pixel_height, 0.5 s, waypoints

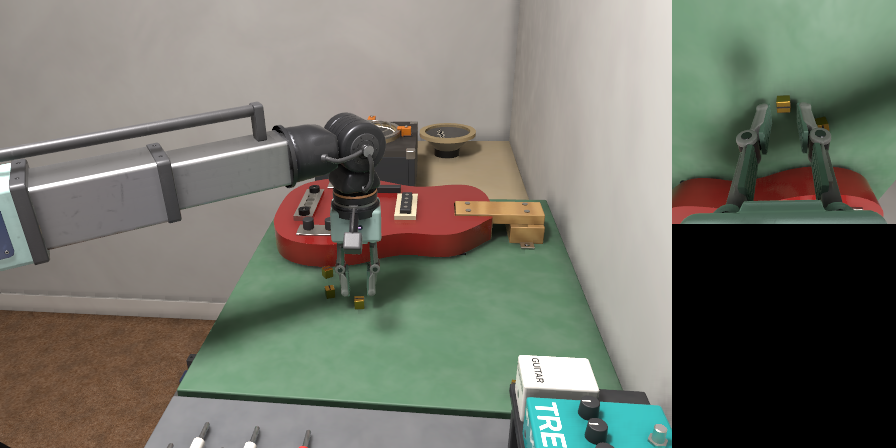R 9 483 779, 0 100 0, -100 0 3, 26. Base. Camera 526, -2 44 90, 100 5 0

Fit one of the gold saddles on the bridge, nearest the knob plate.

R358293024499501500500
